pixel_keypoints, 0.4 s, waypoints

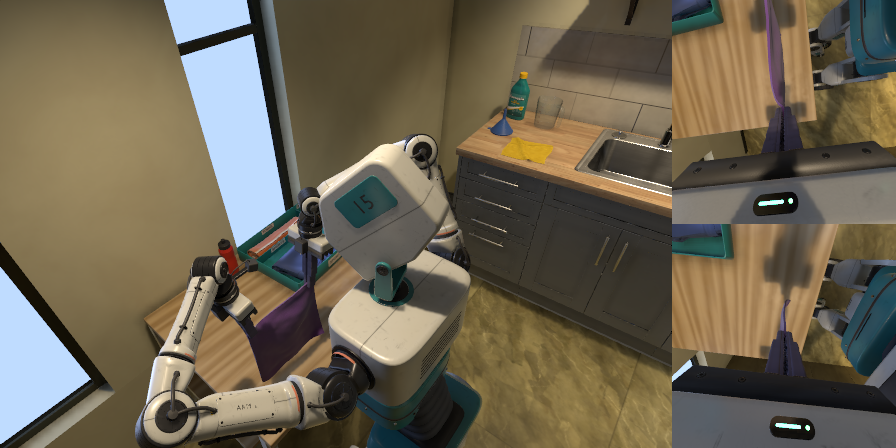R -76 166 1168, -4 86 51, 75 36 -55, 3. L -220 275 1044, 18 68 71, 75 37 -55, 3. Base. Camera 1132, -7 -78 -62

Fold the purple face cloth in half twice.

R473533500471583498475586502 L397619501416660502412655498 B500500500
